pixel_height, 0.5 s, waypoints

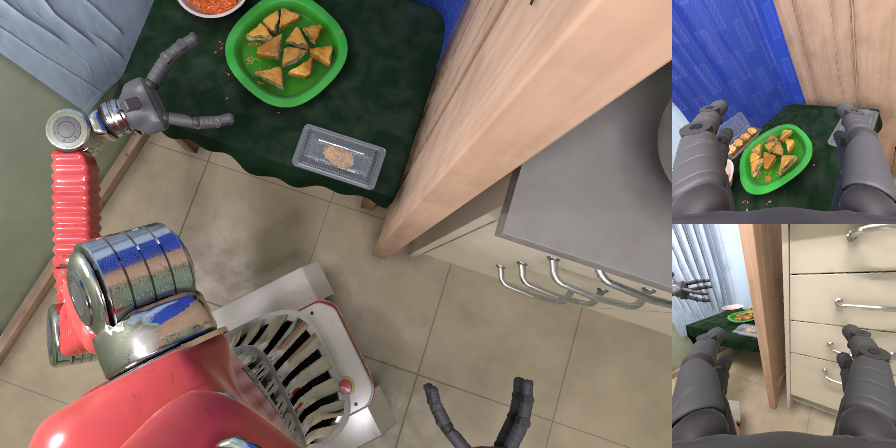R 219 780 -156, -7 7 100, 100 1 7, 126, tips 18 -74 147, 18 74 147, -18 74 147, -18 -74 147. L -229 771 359, 91 7 42, 36 38 -85, 124, tips 18 68 150, 18 -71 148, -18 -71 148, -18 72 148. Camera 1001, -1 99 14, 100 1 0

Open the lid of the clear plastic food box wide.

R476389221 L207082230500500500376t500391482i500561508m500561508r500439508
